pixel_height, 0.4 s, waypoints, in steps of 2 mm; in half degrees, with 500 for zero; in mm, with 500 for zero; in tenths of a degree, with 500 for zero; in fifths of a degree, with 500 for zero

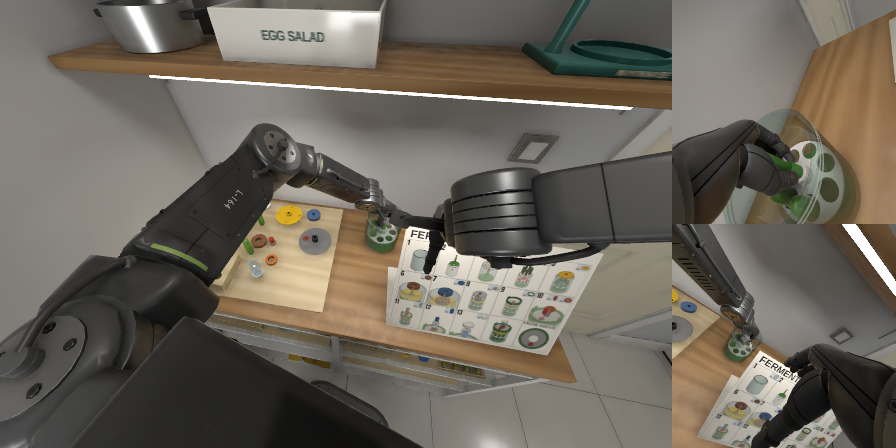R 168 322 227, 0 100 0, 41 0 91, 81, tips 13 -10 103, 18 89 104, 3 90 105, -11 90 102, -24 88 86. L 161 576 495, -1 100 -1, -76 -1 -64, 8, tips 13 -29 105, 20 -51 106, 5 -49 105, -9 -36 47, -18 -35 42. Base. Head 24 49. Camera 1539, 0 76 65, 100 0 0

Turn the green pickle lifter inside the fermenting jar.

R431244609500500500500 L383222482501428499492t502490497i499508497m500502499r499500500l500500500 B500500500
